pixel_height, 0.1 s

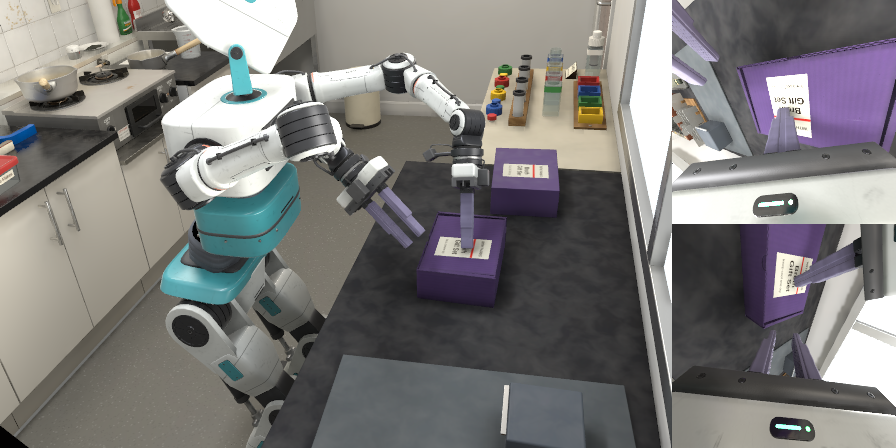R 100 686 1098, 62 62 -47, 61 -77 -20, 30. L 224 742 1143, -7 86 -51, 29 50 81, 0. Base. Camera 832, -4 51 86, 100 8 0

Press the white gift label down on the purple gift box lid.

R409236148500501500500 L466244084501500500500 B500500500
